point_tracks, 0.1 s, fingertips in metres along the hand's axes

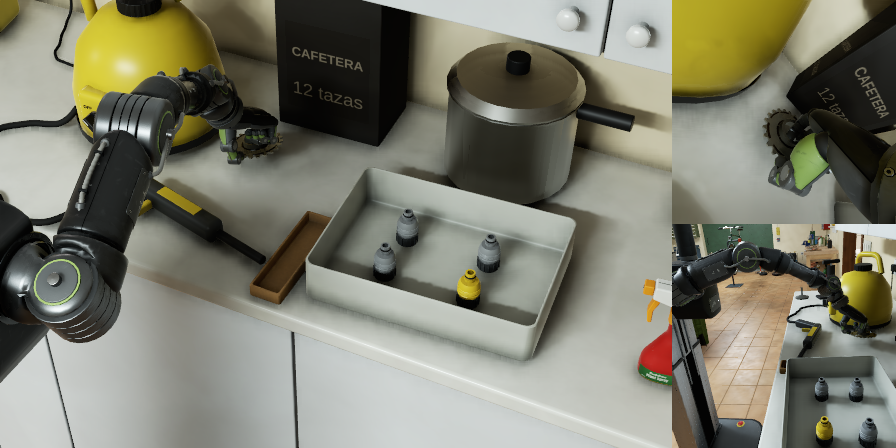R -152 -121 1947, 9 82 57, 51 -53 68, 17, tips 18 28 98, 20 71 98, 6 50 62, -12 46 56, -26 45 52. Camera 1222, 0 -76 -65
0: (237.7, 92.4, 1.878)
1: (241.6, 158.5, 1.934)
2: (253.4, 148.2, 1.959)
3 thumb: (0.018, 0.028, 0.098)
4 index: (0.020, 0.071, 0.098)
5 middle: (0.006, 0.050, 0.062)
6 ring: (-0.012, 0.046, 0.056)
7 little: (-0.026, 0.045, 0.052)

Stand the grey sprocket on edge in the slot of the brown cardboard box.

0: (234.8, 86.4, 1.862)
1: (248.4, 153.7, 1.910)
2: (255.0, 147.8, 1.926)
3 thumb: (0.019, 0.033, 0.095)
4 index: (0.021, 0.065, 0.095)
7 little: (-0.025, 0.045, 0.052)
